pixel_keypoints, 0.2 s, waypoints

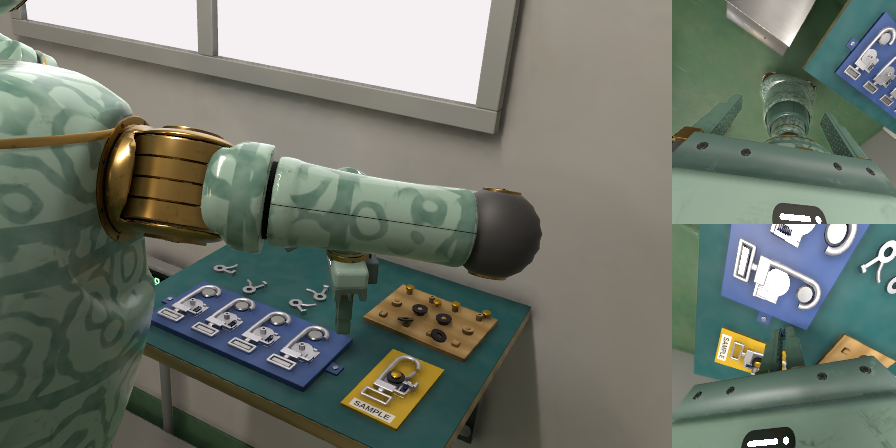R 10 152 1008, -6 90 43, -11 -43 90, 7. L -440 -16 986, -6 91 42, 98 14 -16, 110. Camera 629, 6 -90 -42

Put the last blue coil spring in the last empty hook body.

R499545492498654496491643489 L197369500248492500170475501
